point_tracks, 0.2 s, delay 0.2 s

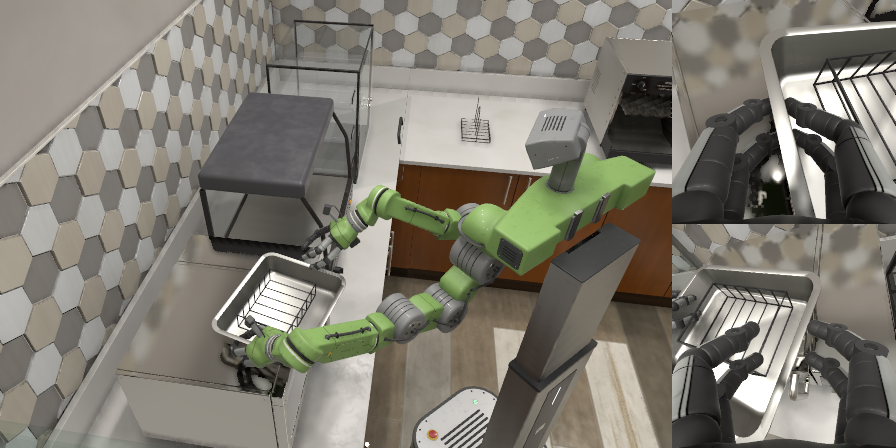R -71 86 1453, -78 57 25, -3 -43 90, 46, tips 18 -31 146, 18 31 147, -18 31 147, -18 -31 147. L -225 298 1300, -60 14 79, 61 -56 56, 0, tips 18 5 144, 18 -10 147, -18 0 143, -18 12 145. Camera 2323, 0 -76 -65
0: (343.4, 229.7, 1.423)
1: (308.8, 260.4, 1.423)
2: (309.2, 248.8, 1.482)
3: (0.018, -0.031, 0.146)
4: (0.018, 0.031, 0.147)
5: (-0.018, 0.031, 0.147)
6: (-0.018, -0.031, 0.147)
10: (268.0, 346.4, 1.205)
11: (246.4, 341.5, 1.305)
12: (240.7, 347.1, 1.294)
13: (0.018, 0.005, 0.144)
14: (0.018, -0.010, 0.147)
15: (-0.018, 0.000, 0.143)
16: (-0.018, 0.012, 0.145)

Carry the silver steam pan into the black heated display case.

0: (348.8, 235.2, 1.422)
1: (313.5, 263.9, 1.428)
2: (314.3, 254.3, 1.478)
3: (0.018, -0.026, 0.146)
4: (0.018, 0.024, 0.147)
5: (-0.018, 0.026, 0.147)
6: (-0.018, -0.024, 0.147)
10: (268.0, 346.9, 1.206)
11: (246.4, 341.8, 1.306)
12: (240.6, 347.4, 1.294)
13: (0.019, -0.017, 0.129)
14: (0.018, 0.028, 0.122)
15: (-0.018, 0.029, 0.123)
16: (-0.018, -0.026, 0.120)
